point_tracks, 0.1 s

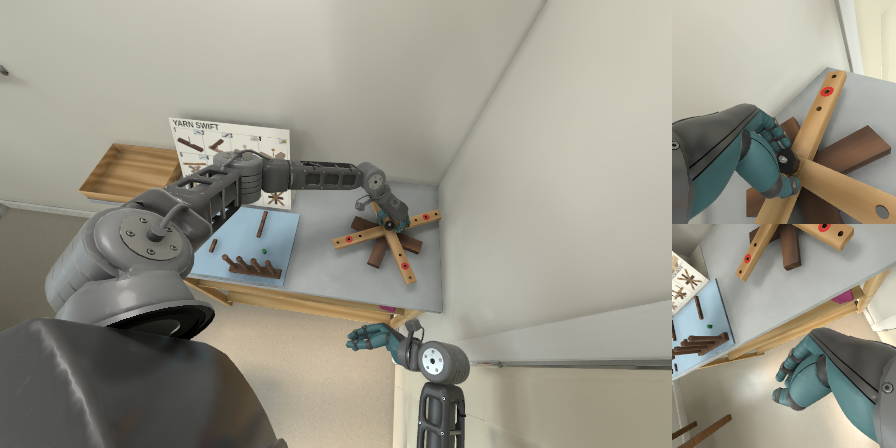R 41 289 646, -94 26 24, 22 -11 97, 10, tips 15 34 125, 21 59 125, 4 59 125, -12 60 122. L 184 3 893, -2 46 89, -93 -33 15, 43, tips 15 -18 124, 24 -76 125, 6 -76 125, -10 -40 64. Base. Head 61 62. Camera 878, 0 -47 -88
0: (400.1, 332.2, 0.617)
1: (350.8, 343.2, 0.631)
2: (352.7, 336.6, 0.661)
3: (0.015, 0.034, 0.125)
4: (0.021, 0.059, 0.125)
5: (0.004, 0.059, 0.125)
6: (-0.012, 0.060, 0.122)
10: (396.7, 205.8, 0.786)
11: (379.9, 221.0, 0.898)
12: (397.7, 227.0, 0.888)
13: (0.015, -0.018, 0.124)
14: (0.024, -0.076, 0.125)
15: (0.006, -0.076, 0.125)
16: (-0.010, -0.040, 0.064)
base: (0.000, 0.000, 0.000)
head: (1.057, 1.081)

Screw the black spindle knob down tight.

0: (400.1, 332.1, 0.617)
1: (350.8, 343.2, 0.632)
2: (352.7, 336.6, 0.661)
3: (0.015, 0.034, 0.124)
4: (0.021, 0.060, 0.125)
6: (-0.013, 0.060, 0.122)
10: (396.9, 206.2, 0.786)
11: (380.0, 224.1, 0.892)
12: (398.3, 224.9, 0.892)
14: (0.024, -0.075, 0.125)
16: (-0.010, -0.040, 0.066)
head: (1.056, 1.081)
